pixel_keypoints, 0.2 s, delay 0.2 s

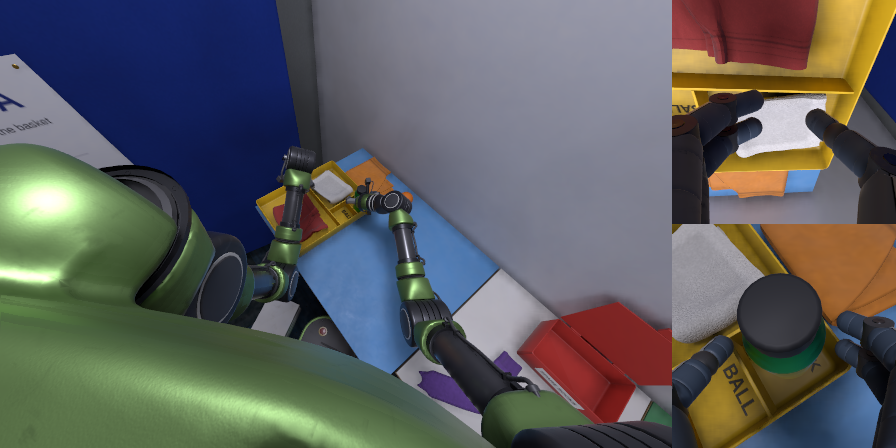R 103 -110 920, -9 -26 96, 99 -12 6, 77, tips 0 -48 145, 12 47 147, -12 47 147. L -123 -163 883, 9 33 94, -58 -75 32, 32, tips 0 25 146, 12 -23 147, -12 -24 147. Base. Camera 834, 0 -49 -87

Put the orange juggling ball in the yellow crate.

R533469456512463461539459462t500500500i500500500m500501500 L460411500462423509475451490t500526500i500473500m500473500 B500500500
